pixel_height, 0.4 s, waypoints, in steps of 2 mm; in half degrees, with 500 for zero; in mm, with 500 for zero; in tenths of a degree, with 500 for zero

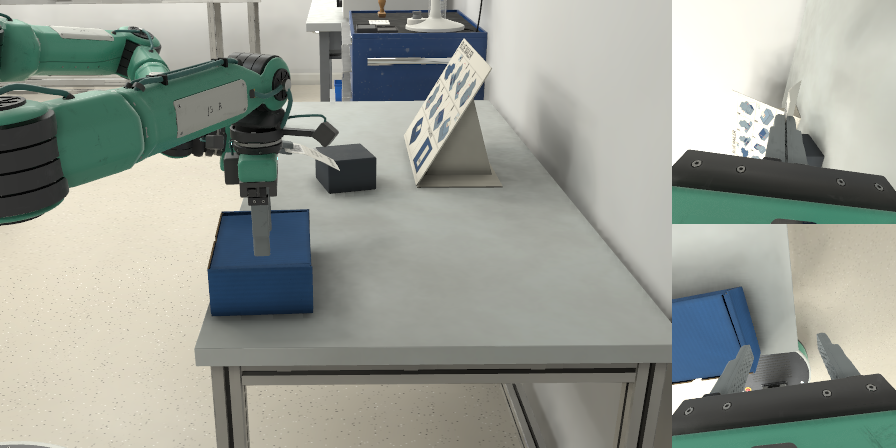R -103 405 980, 1 100 0, 6 0 -100, 76. L -99 416 1443, 97 19 17, -18 98 -4, 0. Base. Camera 1349, 0 37 93, 100 1 0

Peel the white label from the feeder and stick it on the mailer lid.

R262233472 L258172464500508497499
